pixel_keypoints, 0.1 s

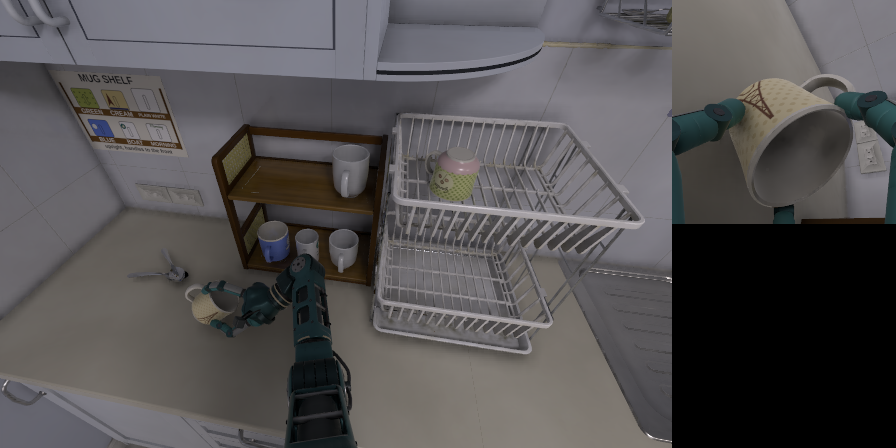R -286 196 744, -95 9 31, 2 -94 35, 83, tips 0 -42 152, 45 26 152, -48 27 152. Base. Head -1 41. Camera 725, 0 -75 -66

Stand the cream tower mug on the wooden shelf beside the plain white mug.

R428607513389642525382589478t500528491i461482488m541475486 B500500500
